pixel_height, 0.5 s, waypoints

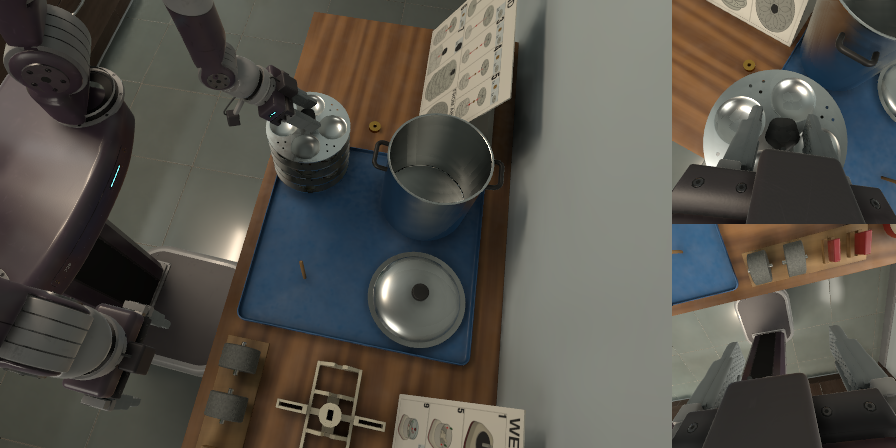R -265 630 64, 0 100 0, -24 0 -97, 94. L -55 755 561, 66 75 10, 15 0 -99, 46. Base. Camera 971, 0 92 39, 100 0 0

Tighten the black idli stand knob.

R142359340499500500500 L309114214494500537500 B500500500
